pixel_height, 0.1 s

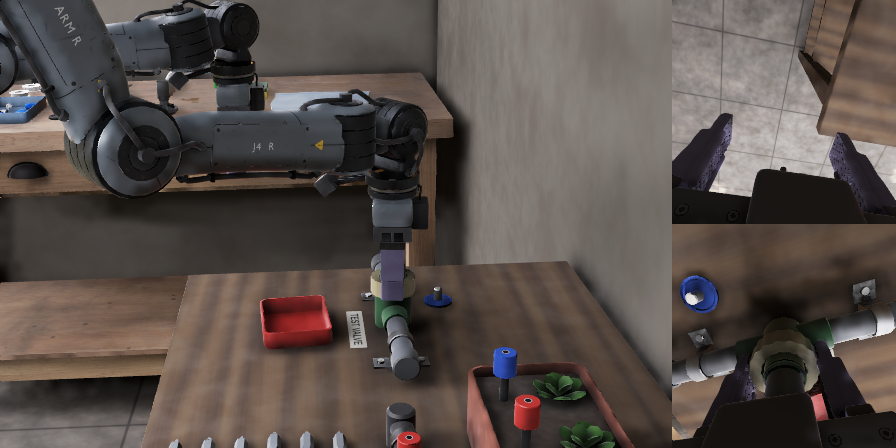R 64 485 1107, 0 100 0, -6 0 -100, 56. L -165 391 1393, 0 100 0, 4 0 -100, 94. Base. Camera 555, -1 34 94, 100 2 0

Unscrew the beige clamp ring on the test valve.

R391279070500465500490 L238156164
